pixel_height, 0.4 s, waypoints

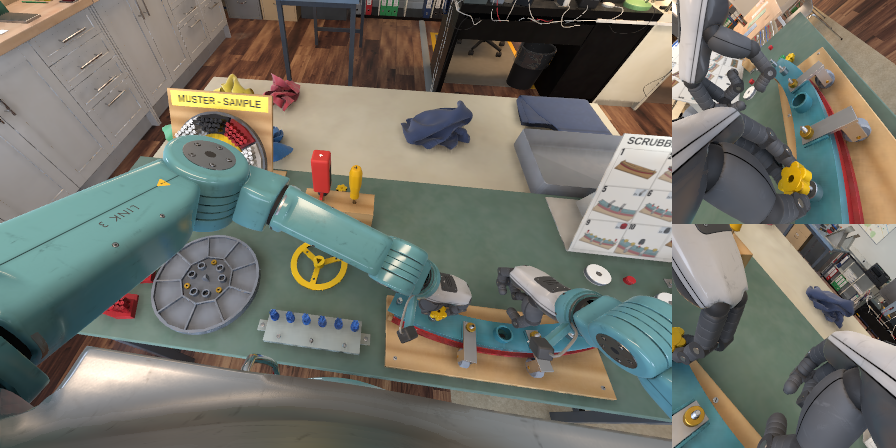R 324 522 182, 0 100 0, -4 0 100, 13, tips 17 27 106, 17 67 108, 7 44 74. L 202 551 180, 4 100 1, -99 4 -13, 19, tips 16 -29 124, 24 -66 125, 7 -61 125. Base. Camera 650, 0 82 58, 100 0 0

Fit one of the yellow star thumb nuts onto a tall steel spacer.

R504302129500499500501t500500500i500501501m500500499 L435308097500501500486t502483495i498513496m500505498 B500501500
